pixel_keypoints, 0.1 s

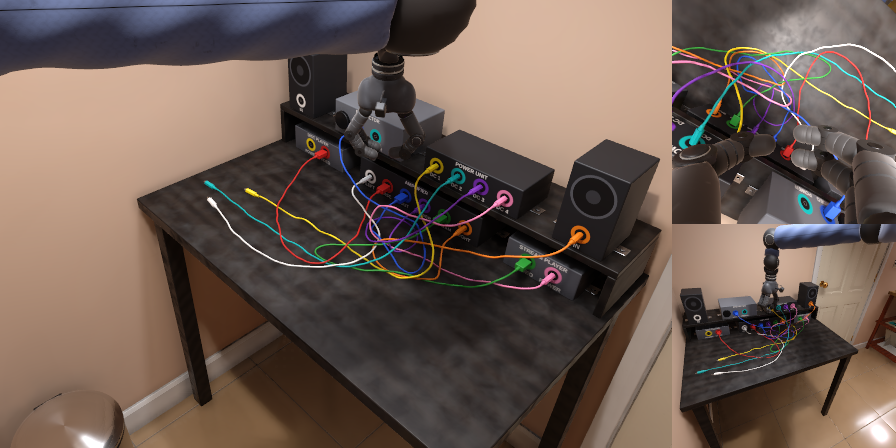R 98 -141 1160, 1 78 63, -96 -17 23, 18, tips 0 -21 159, 15 20 160, -15 20 160. Base. Camera 775, 1 -80 -60

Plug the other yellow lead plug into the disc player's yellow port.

R529312516535391518517390513t500500500i500500500m500500500 B500500500
